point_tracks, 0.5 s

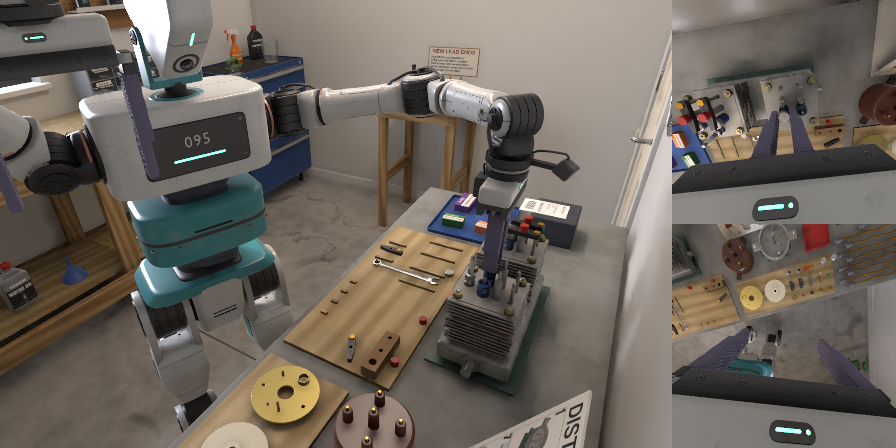R -280 -48 490, 5 86 50, -83 31 -46, 128. L 276 65 772, 4 86 50, -54 44 -72, 20. Base. Camera 652, -5 -86 -50
0: (45.0, 69.2, 0.430)
1: (153.1, 164.1, 0.524)
2: (8.1, 199.3, 0.456)
10: (501.1, 199.0, 0.712)
11: (487.9, 265.3, 0.758)
12: (494.4, 253.9, 0.787)
base: (0.000, 0.000, 0.000)

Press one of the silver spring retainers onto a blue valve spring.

0: (45.0, 69.3, 0.430)
1: (153.1, 164.2, 0.524)
2: (8.1, 199.3, 0.456)
10: (500.3, 205.6, 0.718)
11: (489.0, 268.0, 0.771)
12: (492.2, 262.2, 0.786)
